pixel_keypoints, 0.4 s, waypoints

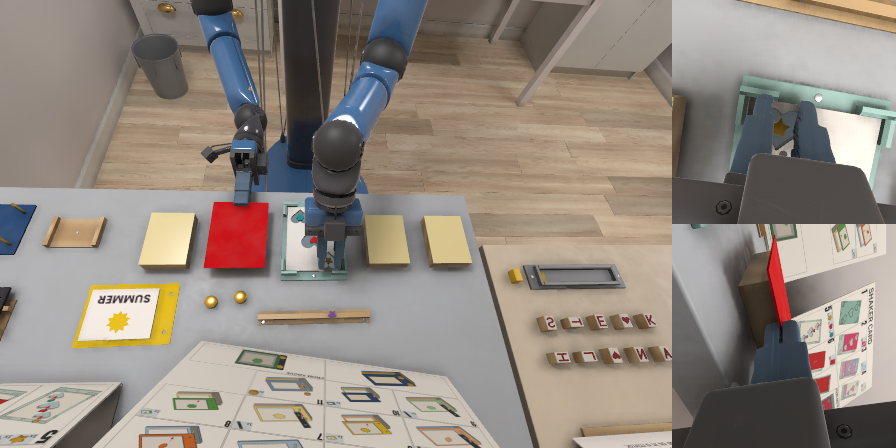R -190 -45 658, 4 88 -47, 10 -48 -87, 0. L -12 68 612, -7 83 55, -99 -1 -11, 19. Base. Camera 1459, 10 -48 -87

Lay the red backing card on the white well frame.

R411396500406468496405462504 L497466487 B500500500
